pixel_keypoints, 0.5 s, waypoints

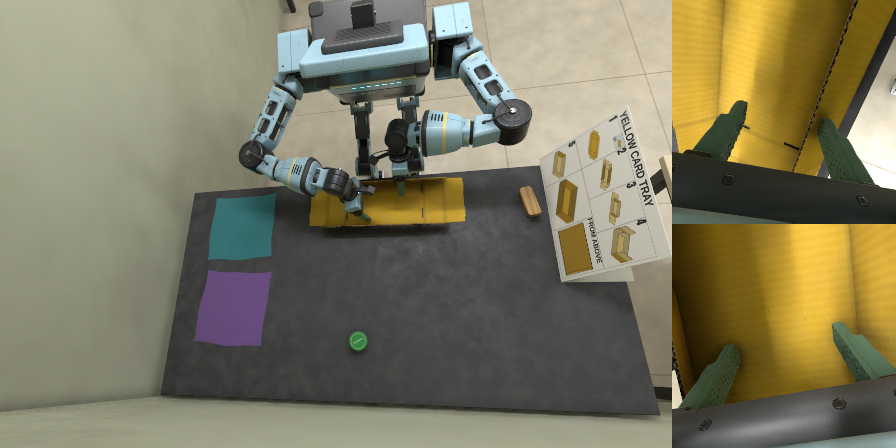R 109 -65 1336, 52 30 80, 2 93 -37, 91. L 222 -133 1281, 19 64 74, 11 -76 64, 70. Base. Camera 2036, -21 -35 -91

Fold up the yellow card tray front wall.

R514454510529450511531496509 L562399500564428497564453502 B500500500
